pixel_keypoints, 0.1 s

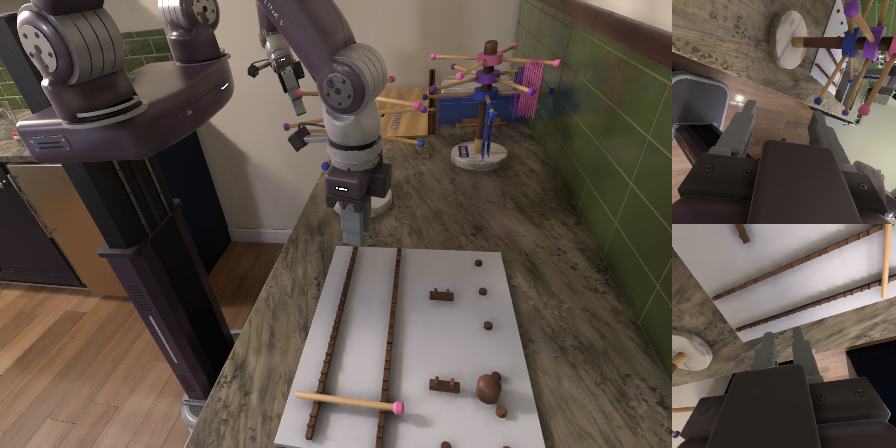R 32 9 567, 6 76 64, -37 62 -69, 23. L -103 -329 1030, 35 91 -24, -6 -23 -97, 66. Base. Camera 508, -11 -82 -57

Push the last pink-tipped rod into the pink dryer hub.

R515463453519551456510581450 L448266500 B500500500
